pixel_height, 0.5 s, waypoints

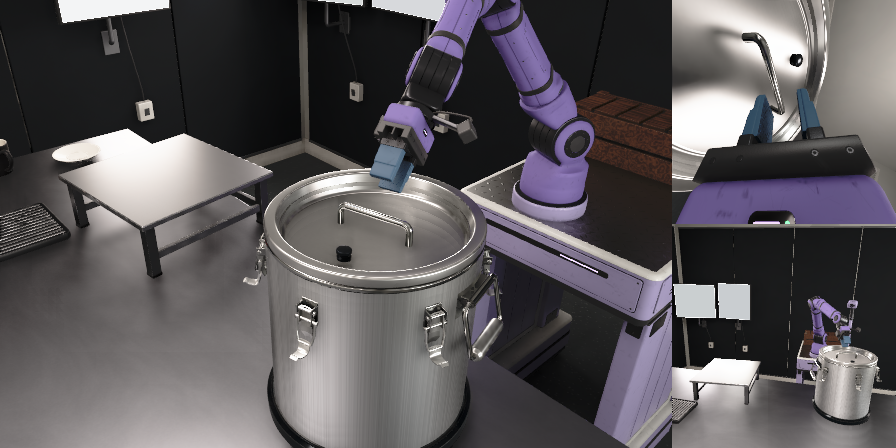R 81 424 877, -41 67 -62, -38 -74 -55, 32. Camera 850, 0 50 87, 100 0 0

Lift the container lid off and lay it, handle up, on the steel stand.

R374211379499500501500
